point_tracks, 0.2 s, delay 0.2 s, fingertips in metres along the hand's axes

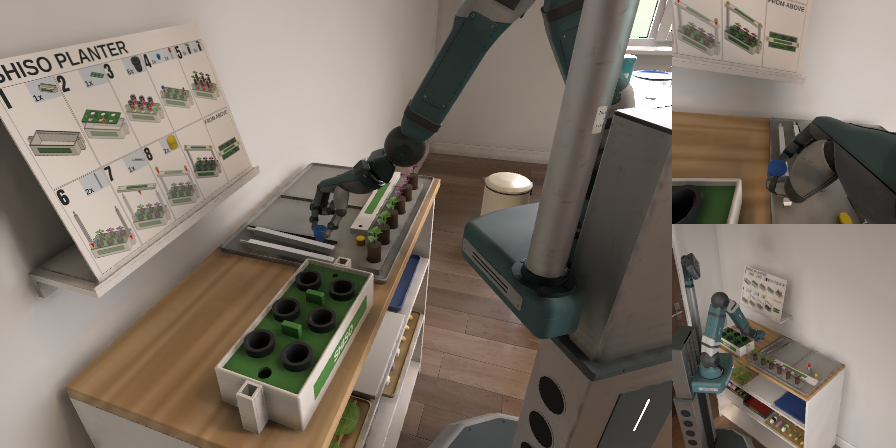R -30 7 903, -34 93 16, -67 -36 65, 12, tips 15 27 124, 15 64 125, 7 45 63. Base. Camera 1438, -4 -86 -51
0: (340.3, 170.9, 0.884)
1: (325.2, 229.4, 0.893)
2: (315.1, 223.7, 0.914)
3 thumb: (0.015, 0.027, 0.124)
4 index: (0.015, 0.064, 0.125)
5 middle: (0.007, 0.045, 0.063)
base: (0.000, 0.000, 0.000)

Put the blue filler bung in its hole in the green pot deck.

0: (320.7, 186.8, 0.797)
1: (308.0, 252.1, 0.804)
2: (299.6, 248.8, 0.814)
3 thumb: (0.017, 0.047, 0.118)
4 index: (0.018, 0.045, 0.118)
